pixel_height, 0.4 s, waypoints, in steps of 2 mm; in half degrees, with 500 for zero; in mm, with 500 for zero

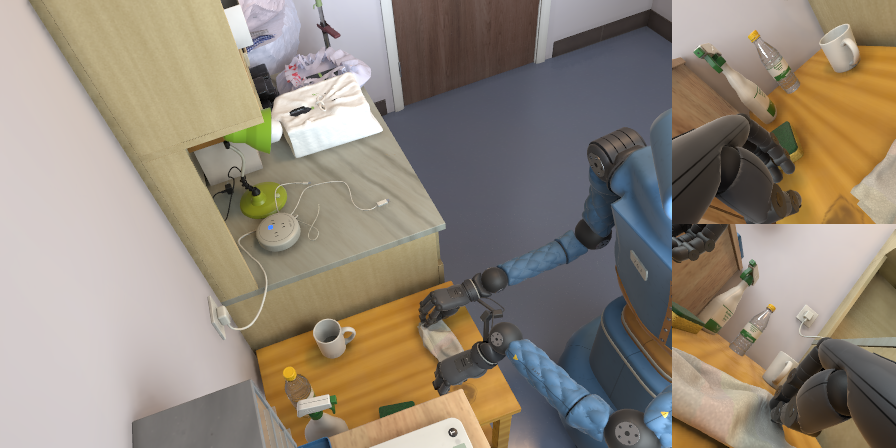R 2 1380 816, -68 71 -19, -68 -70 -20, 0, tips 16 40 124, 24 48 124, 6 50 126, -13 48 121. L 43 1312 600, -9 100 -1, 98 10 20, 19, tips 17 -29 123, 25 -64 125, 6 -65 124, -14 -64 121. Camera 1914, -14 74 66, 98 19 0

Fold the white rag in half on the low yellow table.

R431320265t503524490i499488494m500491495r500500500 L451381301500500500499t500500500i500500500m500500500r500500500
